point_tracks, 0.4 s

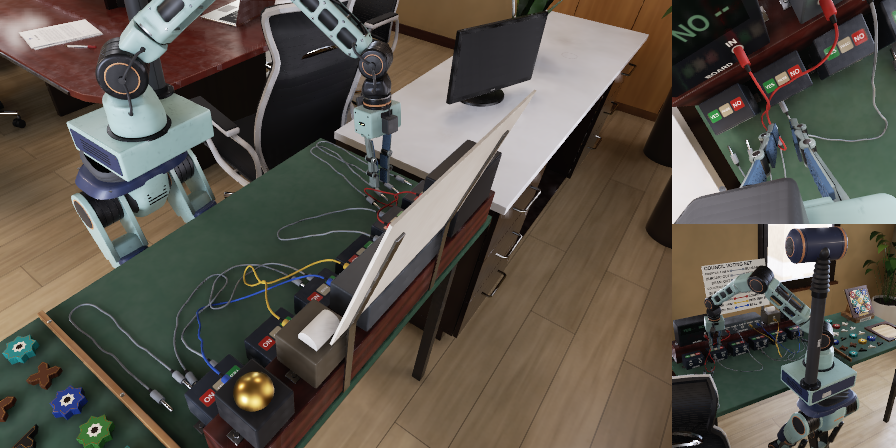R 107 -118 1174, 8 82 56, -77 41 -49, 23. Base. Camera 833, 3 -74 -67
0: (377.1, 129.6, 1.106)
1: (384.8, 172.1, 1.184)
2: (372.1, 178.3, 1.163)
base: (0.000, 0.000, 0.000)

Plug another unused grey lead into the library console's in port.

0: (358.3, 138.3, 1.159)
1: (366.6, 179.2, 1.235)
2: (353.2, 184.4, 1.216)
